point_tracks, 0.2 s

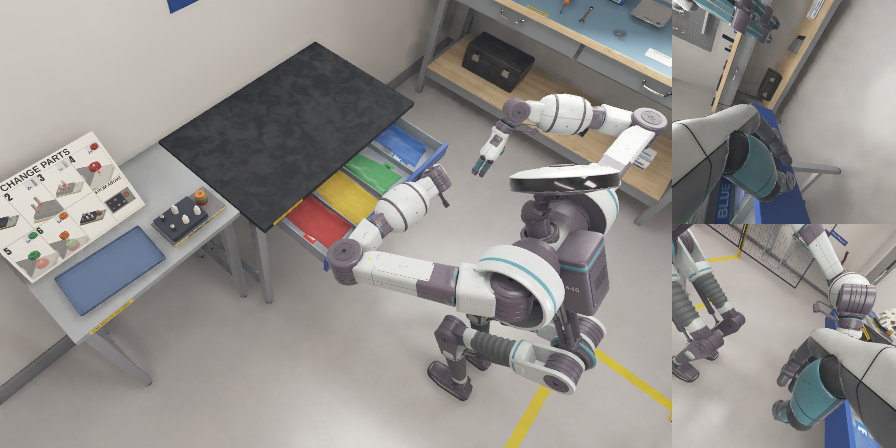R 582 -216 1742, -7 53 85, -66 61 -44, 23, tips 21 37 153, 30 79 154, 6 80 154. L 348 -168 1793, -42 18 89, -66 61 -43, 9, tips 22 -43 153, 30 -73 155, 6 -72 154. Base. Camera 2158, 7 -54 -84
0: (493.7, 147.9, 1.641)
1: (485.0, 165.4, 1.751)
2: (479.5, 171.4, 1.733)
3: (0.021, 0.037, 0.153)
4: (0.030, 0.079, 0.154)
5: (0.006, 0.080, 0.154)
10: (439.2, 173.5, 1.686)
11: (418.6, 183.8, 1.787)
12: (422.8, 179.7, 1.799)
13: (0.022, -0.043, 0.153)
14: (0.030, -0.073, 0.155)
15: (0.006, -0.072, 0.154)
base: (0.000, 0.000, 0.000)

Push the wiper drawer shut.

0: (493.6, 147.8, 1.640)
1: (485.0, 165.3, 1.751)
2: (479.5, 171.3, 1.733)
4: (0.030, 0.079, 0.155)
10: (435.1, 171.1, 1.694)
11: (414.3, 181.3, 1.793)
12: (418.6, 177.0, 1.807)
15: (0.006, -0.074, 0.155)
